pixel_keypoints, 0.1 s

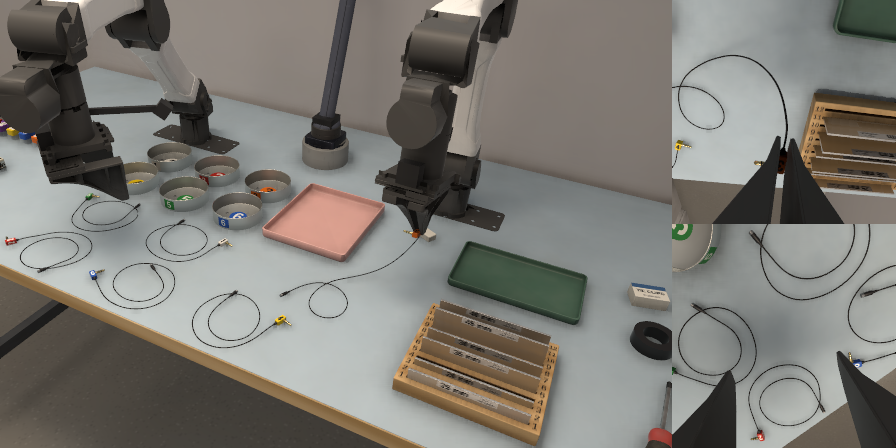R -346 -67 905, -2 81 59, 49 52 -70, 75. L 120 3 807, -11 91 39, 87 28 -41, 7. Camera 1378, 4 -83 -56

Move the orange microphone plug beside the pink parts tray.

R266332500 L572375492562501491551494492
